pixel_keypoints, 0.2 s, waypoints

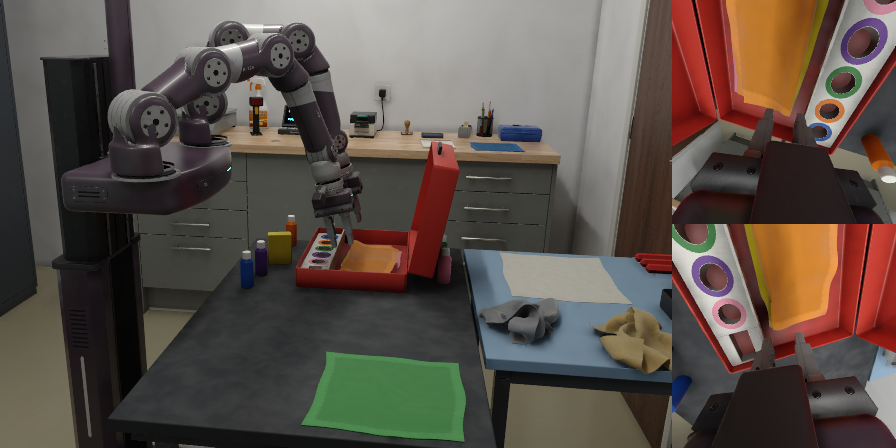R 15 41 1593, 22 95 23, 97 -18 -18, 31. L 42 -16 1782, 23 91 33, -97 17 19, 31. Base. Camera 586, 1 -96 -28

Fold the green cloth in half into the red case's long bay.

R493454500495526500515520500 L505429500 B500500500
